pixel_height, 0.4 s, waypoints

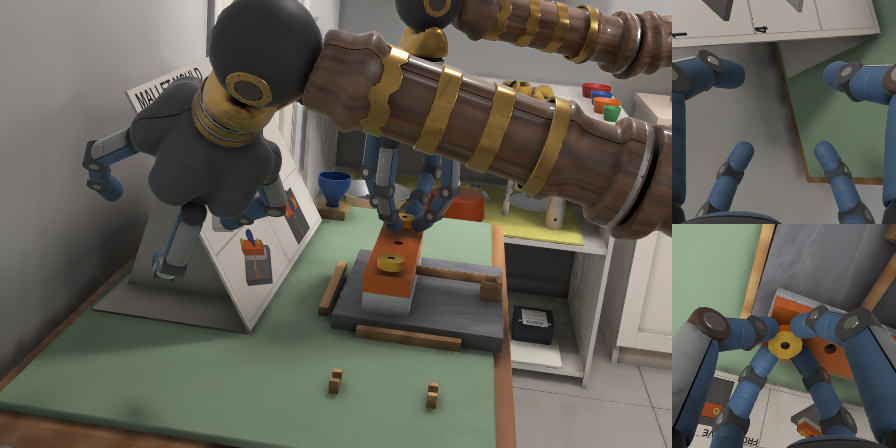R 121 370 1144, 0 100 0, -57 0 -82, 24, tips 0 -21 178, 22 -1 179, 0 23 179, -21 0 179. L -138 279 846, -34 65 68, 94 25 22, 99, tips 0 59 179, 59 0 179, 0 -59 179, -59 0 179. Camera 470, 3 32 95, 100 -8 0

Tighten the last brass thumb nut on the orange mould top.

R404214100500597500485t500509496i487501493m499487493r514500493 L173202191500500500501t500500500i500500500m501500500r500500500
